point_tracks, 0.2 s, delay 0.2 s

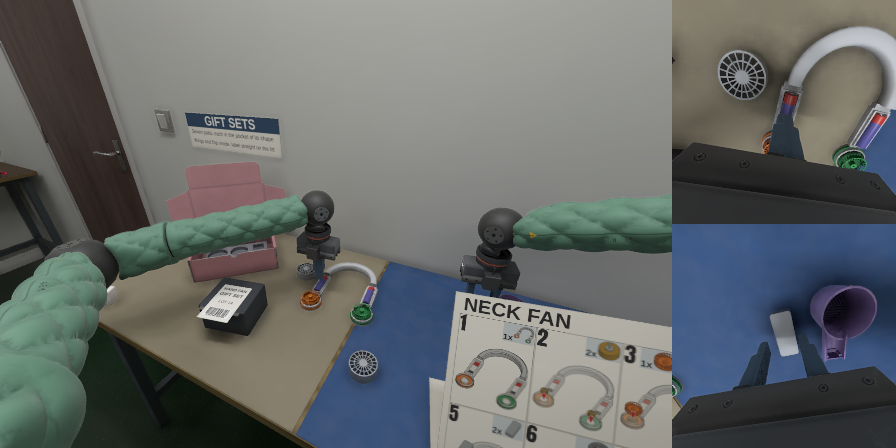R 348 194 689, 1 89 46, 96 12 -25, 40. L -47 144 812, 0 89 46, 94 16 -32, 0. Base. Camera 550, 0 -89 -46
0: (489.9, 262.1, 0.633)
1: (464.5, 300.3, 0.696)
2: (491.2, 305.0, 0.681)
10: (317.2, 236.8, 0.757)
11: (321.7, 273.8, 0.809)
12: (315.3, 272.3, 0.815)
base: (0.000, 0.000, 0.000)

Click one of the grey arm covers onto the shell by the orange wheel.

0: (486.0, 276.3, 0.650)
1: (461.5, 312.5, 0.712)
2: (487.5, 317.2, 0.698)
10: (295.2, 211.2, 0.741)
11: (312.2, 251.6, 0.788)
12: (284.2, 248.0, 0.805)
